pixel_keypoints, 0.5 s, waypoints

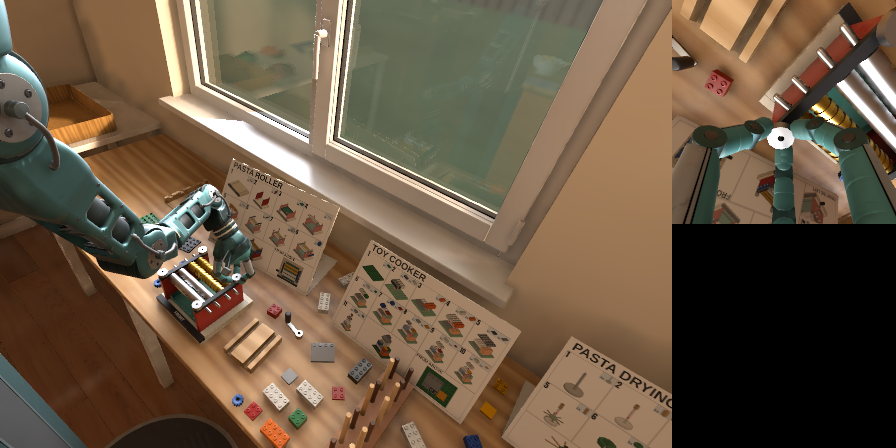R -277 145 1008, -10 76 65, -89 -36 28, 19, tips 0 -20 153, 14 8 152, -14 8 152. Base. Camera 918, 10 -76 -64

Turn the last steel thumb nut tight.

R396530499400582496399572501t500514494i487491493m513491492 B500500500
